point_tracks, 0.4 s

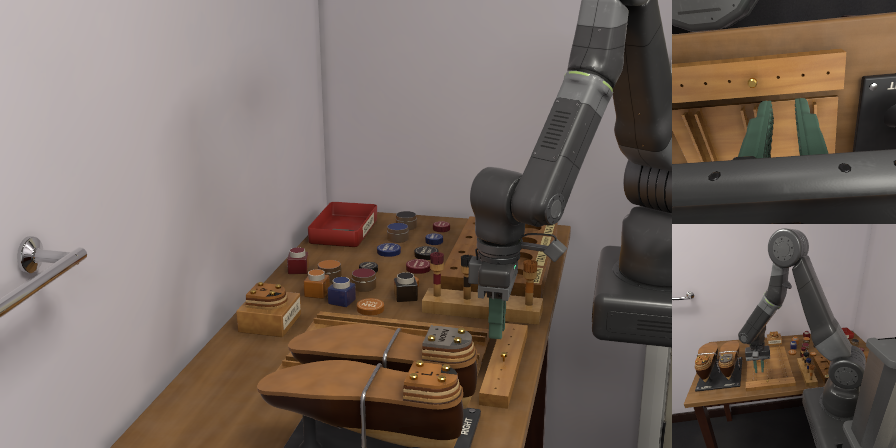R 257 164 1483, 3 94 35, -30 34 -89, 19. Base. Camera 783, -4 -94 -35
0: (498.1, 256.6, 1.441)
1: (497.8, 320.6, 1.501)
2: (494.1, 331.4, 1.466)
base: (0.000, 0.000, 0.000)

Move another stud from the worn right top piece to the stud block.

0: (474.7, 233.3, 1.338)
1: (475.5, 303.0, 1.397)
2: (470.9, 314.3, 1.362)
